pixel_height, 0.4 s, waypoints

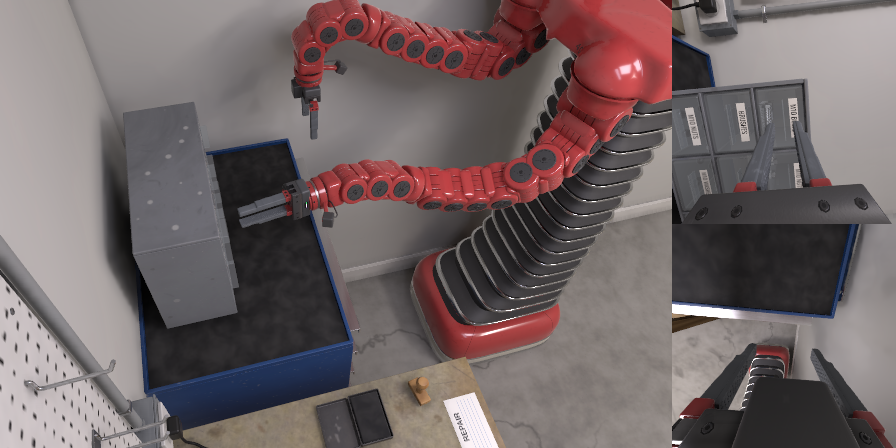R -41 975 1078, 0 100 0, -27 0 96, 80. L -162 897 704, -91 0 -41, 0 -100 0, 26. Camera 1158, 2 79 61, 100 -3 0

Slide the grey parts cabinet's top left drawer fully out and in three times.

R309122183500500500500 L223220261500499500492
